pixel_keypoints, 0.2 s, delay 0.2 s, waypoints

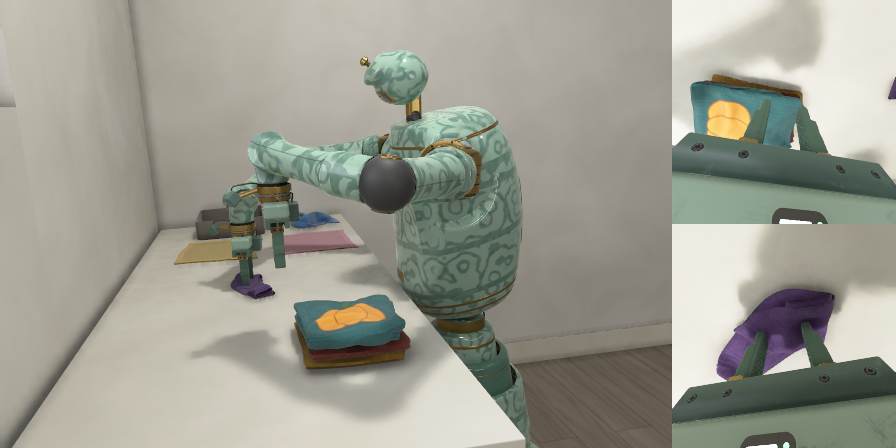R -238 144 1548, 6 97 23, 3 -23 97, 45. L -113 70 1154, 6 97 21, -15 -20 97, 35. Base. Camera 1282, -6 -97 -22

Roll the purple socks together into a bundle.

R407514500409583503414574498 L438463500442546498444556503 B500500500
